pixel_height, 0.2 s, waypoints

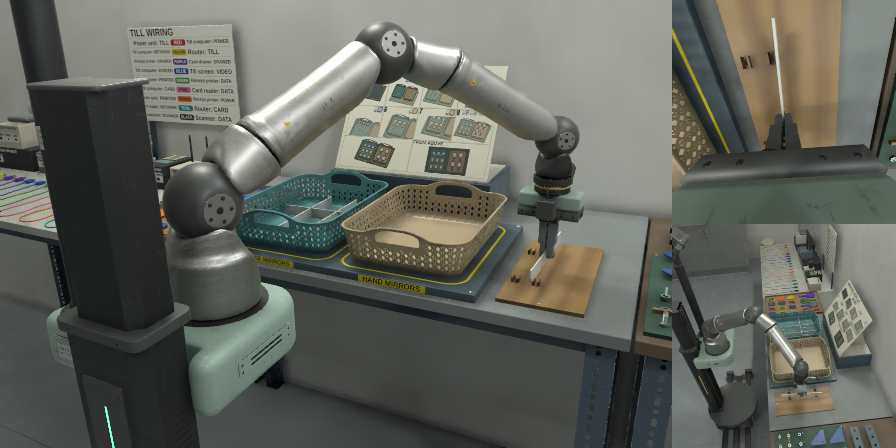R 394 445 1063, 0 100 0, 84 0 -54, 2. Base. Camera 479, -1 33 94, 100 4 0

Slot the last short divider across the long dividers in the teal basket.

R518212105500518500498
